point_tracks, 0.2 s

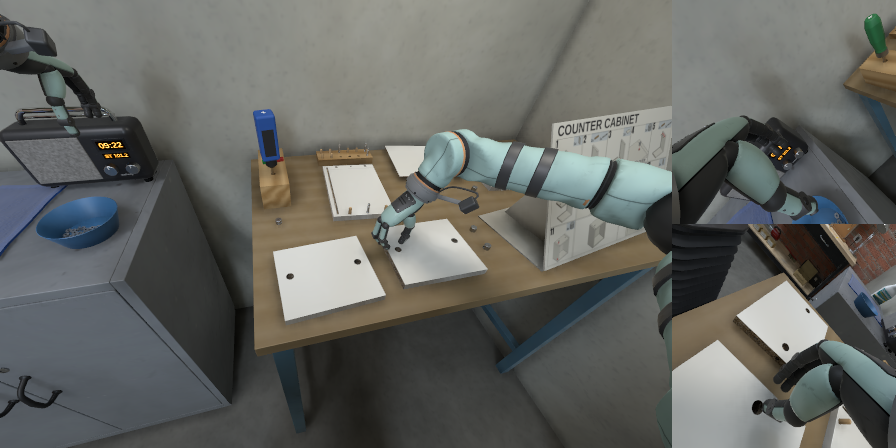R 122 37 550, 9 71 70, -97 23 -10, 20, tips 13 23 104, 18 55 105, 4 55 105. L -420 -174 436, -4 72 69, 22 68 -70, 62, tips 13 -2 105, 18 -77 106, 3 -76 105. Base. Head -14 32. Camera 439, 5 -73 -68
0: (397.1, 195.9, 0.466)
1: (401.8, 238.3, 0.552)
2: (384.0, 242.8, 0.548)
3: (0.013, 0.023, 0.104)
4: (0.018, 0.055, 0.105)
5: (0.004, 0.055, 0.105)
10: (27.4, 29.9, 0.353)
11: (70.7, 129.4, 0.407)
12: (93.2, 109.3, 0.464)
13: (0.013, -0.002, 0.105)
14: (0.018, -0.077, 0.106)
15: (0.003, -0.076, 0.105)
base: (0.000, 0.000, 0.000)
head: (-0.245, 0.563)

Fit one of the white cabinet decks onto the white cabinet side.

0: (397.1, 195.8, 0.467)
1: (401.8, 238.2, 0.553)
2: (384.0, 242.6, 0.549)
3: (0.012, 0.023, 0.104)
5: (0.003, 0.056, 0.105)
10: (27.2, 29.7, 0.352)
11: (70.5, 129.3, 0.407)
12: (93.1, 109.2, 0.464)
13: (0.013, -0.001, 0.105)
15: (0.003, -0.077, 0.105)
